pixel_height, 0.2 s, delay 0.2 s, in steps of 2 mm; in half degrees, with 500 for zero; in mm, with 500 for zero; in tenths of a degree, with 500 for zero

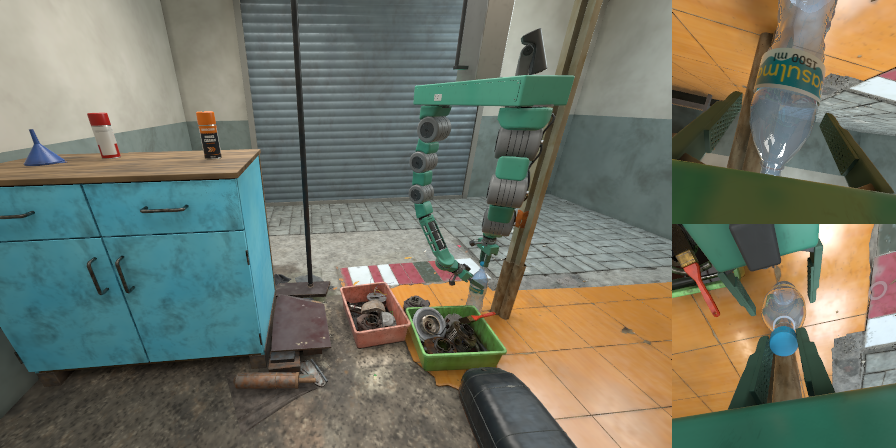R 782 819 1299, 0 100 0, -12 0 99, 30. L 760 920 1296, 81 58 7, -8 0 100, 102. Base. Camera 1128, 0 40 92, 100 1 0

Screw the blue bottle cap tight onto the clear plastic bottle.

R482265150500500500490 L478283095500500500492 B500500500
